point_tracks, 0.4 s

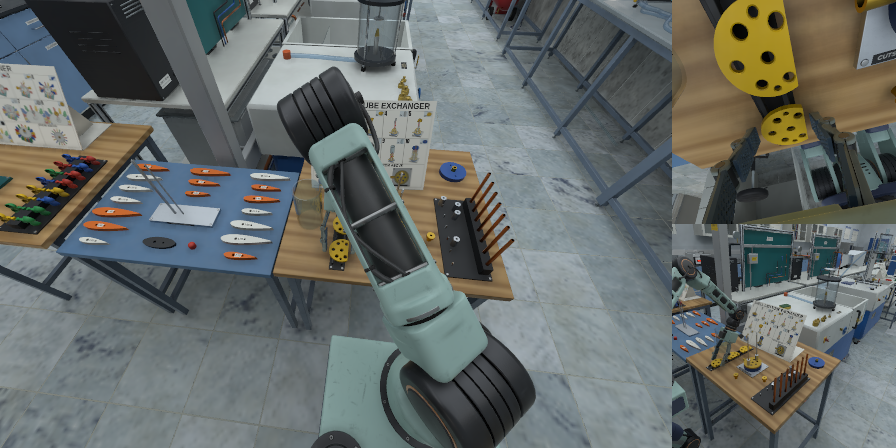R 9 67 781, -5 91 40, 99 9 -7, 74. Base. Camera 704, 0 -59 -81
0: (340.4, 208.2, 0.732)
1: (323.0, 243.3, 0.784)
2: (353.3, 246.2, 0.778)
base: (0.000, 0.000, 0.000)

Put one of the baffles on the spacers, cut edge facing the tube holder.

0: (340.6, 208.9, 0.734)
1: (327.0, 244.0, 0.786)
2: (349.2, 246.3, 0.781)
